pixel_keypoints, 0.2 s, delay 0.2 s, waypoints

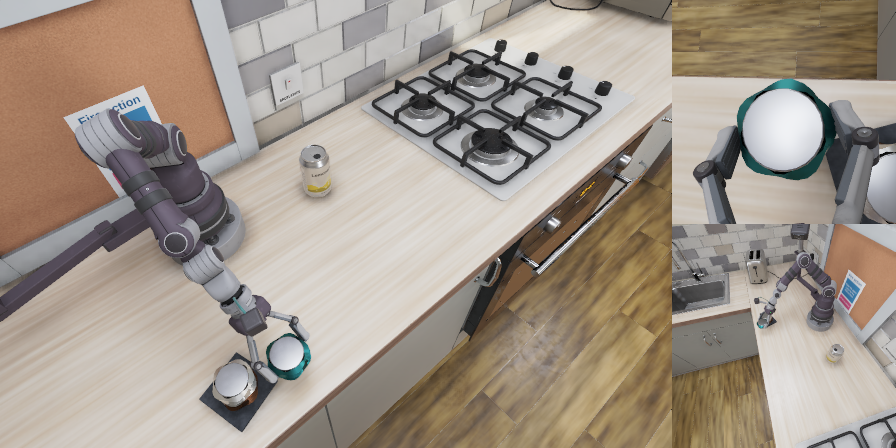R -75 196 595, 53 75 39, -57 65 -49, 64. Camera 671, -5 -63 -77

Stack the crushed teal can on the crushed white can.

R368615476437670473402731480
